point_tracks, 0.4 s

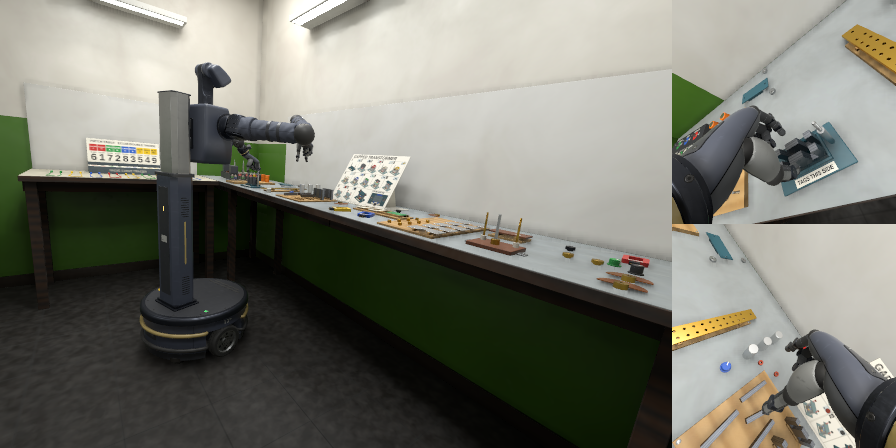R -194 -370 1776, -8 98 20, 41 -15 90, 62, tips 16 -6 125, 15 99 126, 6 44 75, -10 40 66, -22 40 59. L -557 -339 2078, -8 98 19, -70 8 -71, 33, tips 15 -14 125, 15 -80 125, 6 -43 74, -10 -40 66, -21 -39 59. Base. Camera 1025, 8 -98 -19
0: (302.5, 137.2, 1.751)
1: (297.6, 158.5, 1.739)
2: (304.9, 159.0, 1.813)
3: (0.016, -0.006, 0.125)
4: (0.015, 0.099, 0.126)
5: (0.006, 0.044, 0.075)
6: (-0.010, 0.040, 0.066)
7: (-0.022, 0.040, 0.059)
10: (252.8, 154.4, 2.055)
11: (248.8, 172.5, 2.059)
12: (255.8, 172.8, 2.097)
13: (0.015, -0.014, 0.125)
14: (0.015, -0.080, 0.125)
15: (0.006, -0.043, 0.074)
16: (-0.010, -0.040, 0.066)
17: (-0.021, -0.039, 0.059)
base: (0.000, 0.000, 0.000)

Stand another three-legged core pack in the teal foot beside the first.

0: (314.3, 137.5, 1.693)
1: (307.7, 159.3, 1.685)
2: (317.7, 160.1, 1.749)
3: (0.016, -0.005, 0.125)
4: (0.015, 0.098, 0.126)
5: (0.007, 0.044, 0.075)
7: (-0.021, 0.040, 0.059)
10: (252.8, 154.5, 2.055)
11: (248.8, 172.5, 2.059)
12: (255.8, 172.8, 2.096)
13: (0.015, -0.013, 0.124)
15: (0.006, -0.043, 0.075)
